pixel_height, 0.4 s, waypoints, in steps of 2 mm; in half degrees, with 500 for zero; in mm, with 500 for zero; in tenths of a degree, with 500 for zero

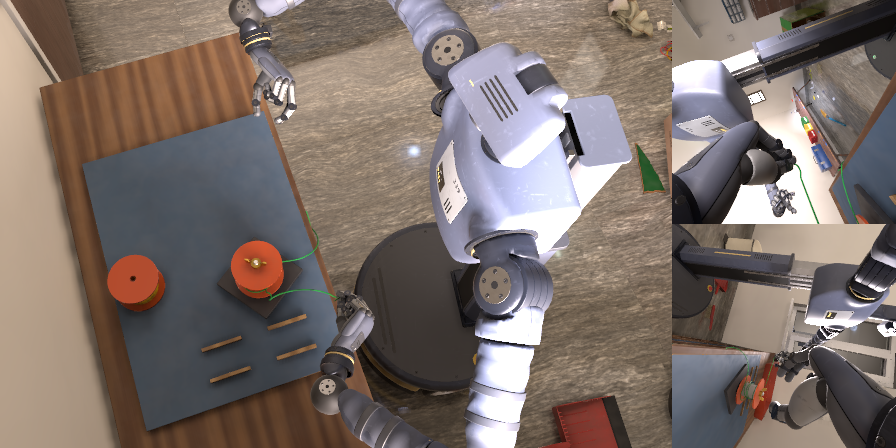R -130 1344 783, -27 53 -80, 93 -8 -37, 37, tips 15 21 124, 24 72 126, 6 73 126, -10 40 66, -22 39 60. L 29 1424 391, -38 34 86, -91 4 -42, 0, tips 17 -47 124, 25 -51 126, 7 -47 126, -10 -43 56, -22 -41 51. Base. Camera 2355, 1 93 36, 100 -1 0

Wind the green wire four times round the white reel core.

R268113505500500500499t500500500i500500500m500500499r500500500l500500500 L346264466494504499500t501480491i496512495m498511494r500500500l501500500 B500500500
